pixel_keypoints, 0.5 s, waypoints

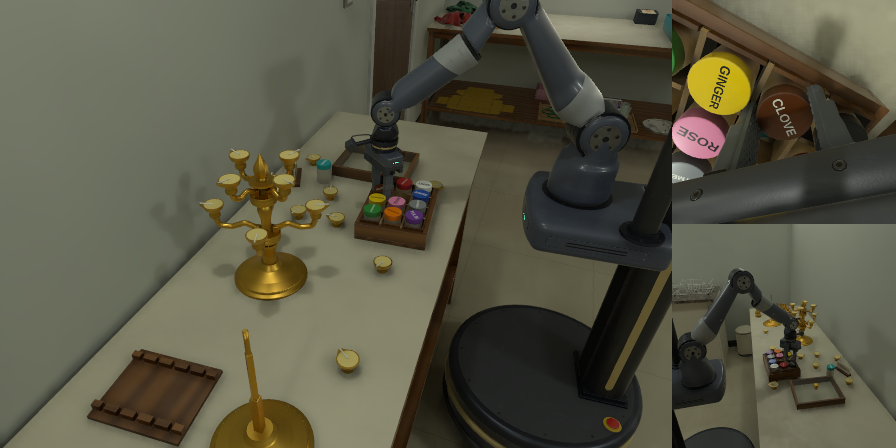R 118 -88 1293, 0 82 57, -47 -50 73, 41. Base. Camera 729, 0 -82 -57

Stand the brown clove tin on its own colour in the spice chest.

R546387501551458498537441504 B500500500
